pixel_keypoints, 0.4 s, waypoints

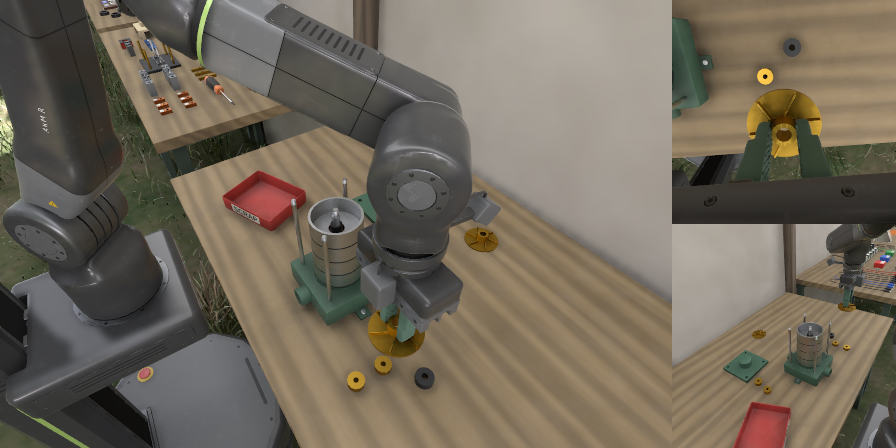R 74 116 450, 3 71 70, 52 58 -62, 21. Camera 604, -4 -72 -70

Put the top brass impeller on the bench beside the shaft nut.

R585695586569751555579771586
